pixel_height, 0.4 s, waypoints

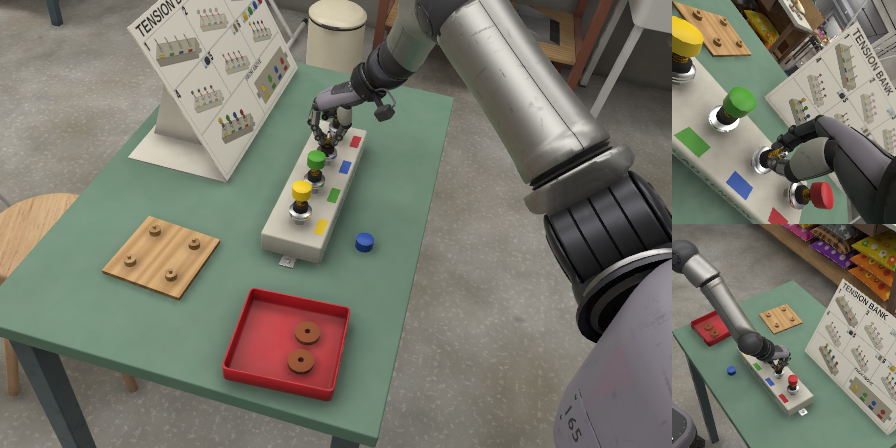R 48 630 846, 0 100 0, -97 0 25, 7, tips 13 30 104, 20 49 105, 5 49 105, -8 36 46. Base. Camera 724, 7 70 71, 100 -10 0

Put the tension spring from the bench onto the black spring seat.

R328138094500500500497t500500500i500500500r500500500 B500500500
